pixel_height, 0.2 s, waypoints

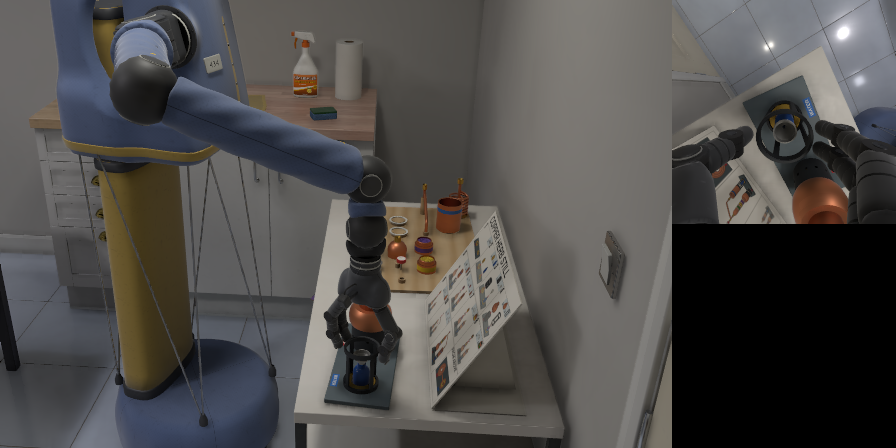R 69 884 1276, 0 100 0, -80 0 60, 80, tips 0 -52 177, 15 50 178, -15 50 178. Base. Camera 994, 1 43 90, 100 -2 0

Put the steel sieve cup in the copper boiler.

R362343111500500500503t500499500i500502500m500502500 B500500500
